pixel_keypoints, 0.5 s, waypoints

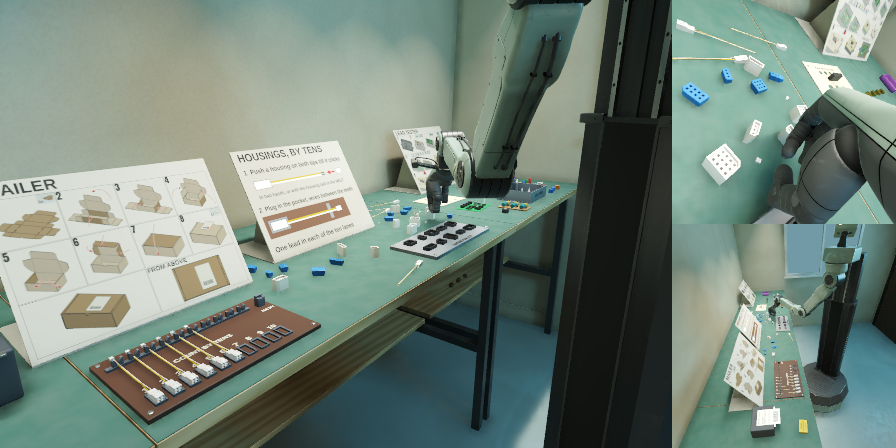R 313 -35 1406, 0 97 25, 7 -25 96, 1, tips 22 41 129, 24 71 130, 8 52 89, -13 48 80. Base. Camera 1157, -2 -96 -26

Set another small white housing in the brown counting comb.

R598431503597487501595484508t500500500i500499500m500500500r500500499 B500500500
